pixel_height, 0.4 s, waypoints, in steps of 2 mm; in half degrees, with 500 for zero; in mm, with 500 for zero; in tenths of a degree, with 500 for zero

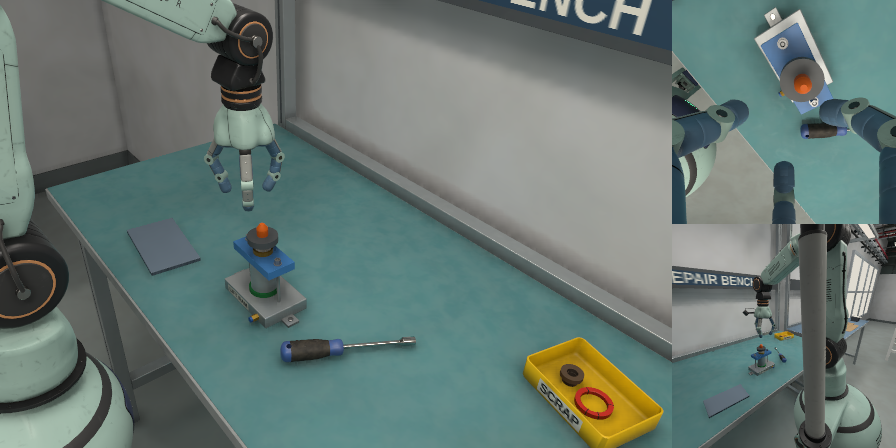R -130 490 835, 0 100 1, 93 1 -36, 60, tips 0 -38 146, 33 19 147, -33 19 147. Base. Camera 1591, 2 55 83, 100 -3 0

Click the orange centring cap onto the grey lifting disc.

R242176564500500500501t500500500i500500500m500500500
